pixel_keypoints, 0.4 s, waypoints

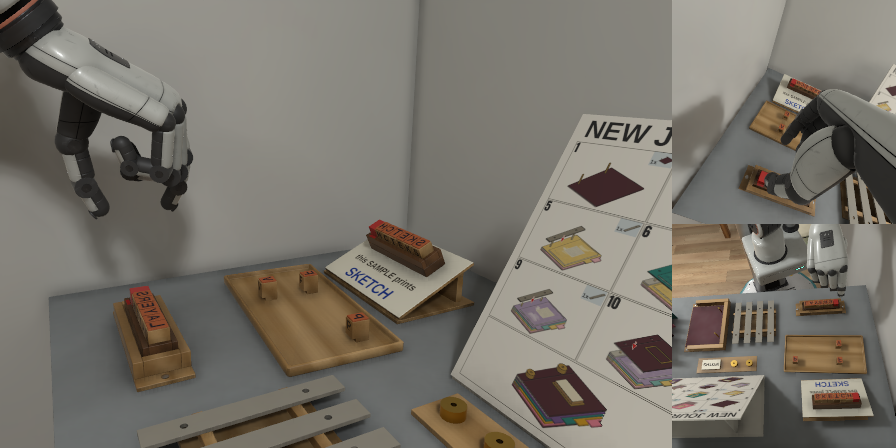R -231 -30 598, -11 88 47, 90 -11 41, 33, tips 21 28 177, 21 105 178, 9 62 105, -14 57 93, -31 55 84. Base. Camera 295, 2 -96 -27

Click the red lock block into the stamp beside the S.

R320271505303439482356432485t500499500i500500500m500500500r500500499l501500500 B500500500
